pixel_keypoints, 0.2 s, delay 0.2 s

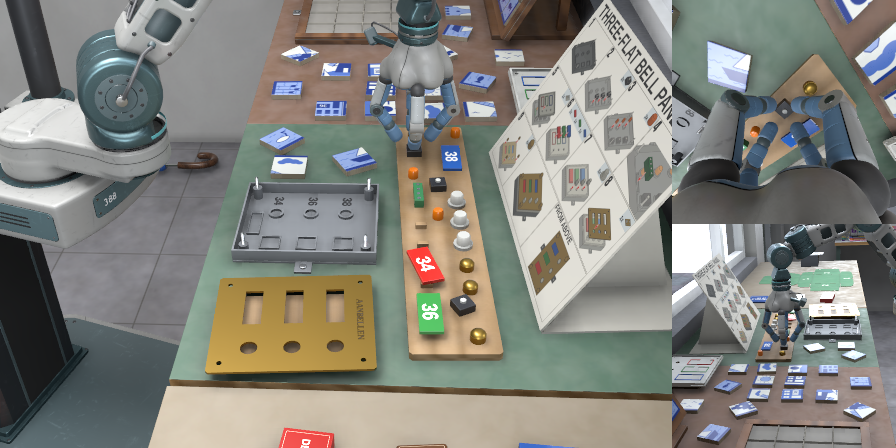R 124 -148 1330, 2 81 59, 100 0 -3, 34, tips 0 -27 158, 26 0 158, 0 26 157, -26 0 157. Base. Camera 725, -3 -80 -59

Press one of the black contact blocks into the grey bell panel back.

R579260501558363501595363501t500500499i500500500m500500500r500500500 B500500500
